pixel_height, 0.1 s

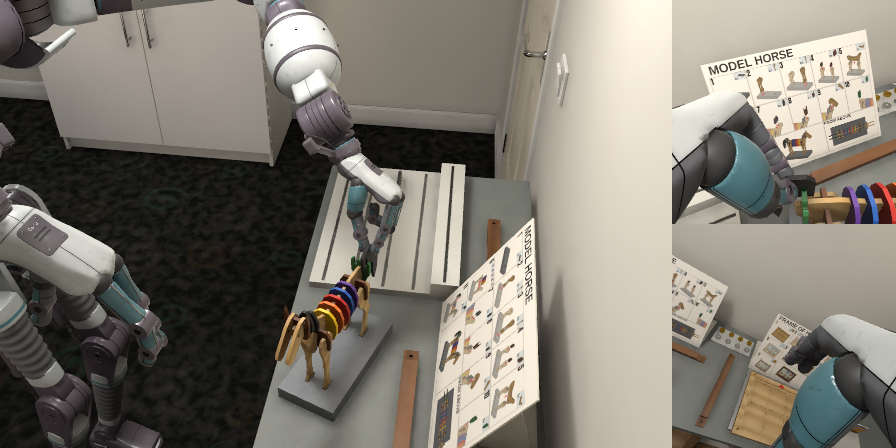R -279 619 551, 1 100 0, 95 -1 -30, 119, tips 21 -14 152, 30 130 154, 6 130 155. L 51 938 1037, -11 90 -41, -97 0 24, 0, tips 21 -47 153, 25 -67 155, 9 -56 79. Base. Camera 1152, -1 65 76, 100 2 0

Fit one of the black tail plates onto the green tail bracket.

R095326533t500500500i500500500 L370245207t504483494i503516494m500500500 B500500500
